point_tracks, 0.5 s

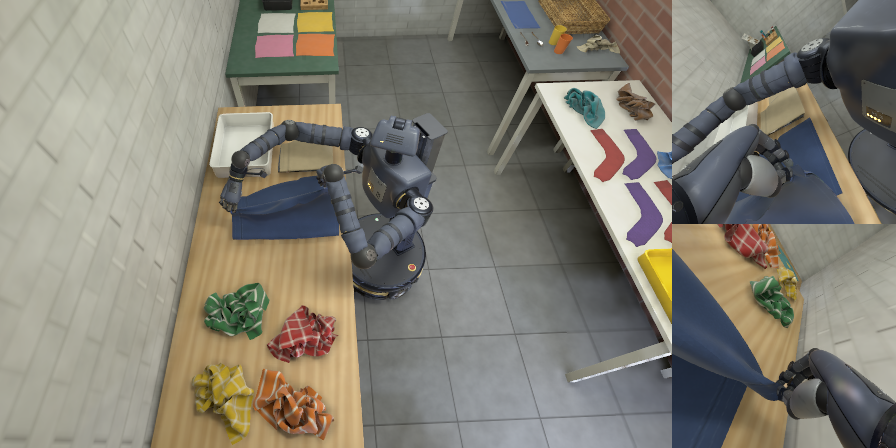R -444 -71 1556, -33 51 79, -9 82 -56, 0, tips 17 50 120, 22 61 126, 4 54 124, -12 51 122, -27 53 109. L -18 -161 1492, 1 53 85, 24 82 -52, 0, tips 15 -44 123, 21 -56 126, 4 -53 124, -13 -49 122, -28 -50 109. Base. Camera 1423, -1 -53 -85
0: (235.2, 190.4, 1.461)
1: (232.8, 204.7, 1.562)
2: (231.7, 208.4, 1.551)
3: (0.017, 0.050, 0.120)
4: (0.022, 0.061, 0.126)
5: (0.004, 0.054, 0.124)
6: (-0.012, 0.051, 0.122)
7: (-0.027, 0.053, 0.109)
10: (330.1, 164.8, 1.391)
11: (331.3, 186.0, 1.487)
12: (330.2, 182.3, 1.498)
13: (0.015, -0.044, 0.123)
14: (0.021, -0.056, 0.126)
15: (0.004, -0.053, 0.124)
16: (-0.013, -0.049, 0.122)
17: (-0.028, -0.050, 0.109)
base: (0.000, 0.000, 0.000)

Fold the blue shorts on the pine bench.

0: (236.7, 184.0, 1.496)
1: (234.8, 198.6, 1.598)
2: (233.6, 202.1, 1.587)
3: (0.019, 0.072, 0.107)
4: (0.020, 0.037, 0.117)
5: (0.004, 0.047, 0.121)
10: (329.6, 154.4, 1.455)
11: (330.8, 175.3, 1.552)
12: (329.6, 171.8, 1.562)
13: (0.020, -0.072, 0.106)
14: (0.020, -0.034, 0.116)
15: (0.004, -0.045, 0.120)
